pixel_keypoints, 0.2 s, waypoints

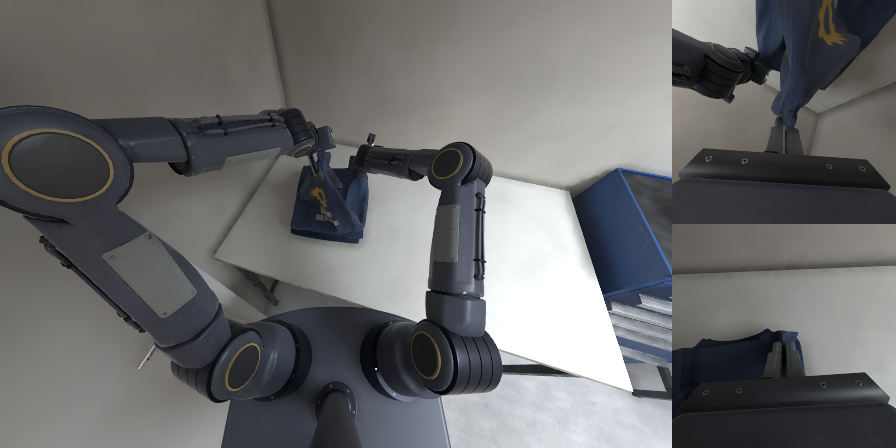R 110 -228 922, 7 -11 99, 98 17 -5, 6. L -45 -223 652, 18 -20 96, -96 19 22, 3. Base. Head 0 57. Camera 1588, 0 -54 -84

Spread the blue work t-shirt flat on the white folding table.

R529405476523411479532414479 L471371482480382484485380487 B500500500
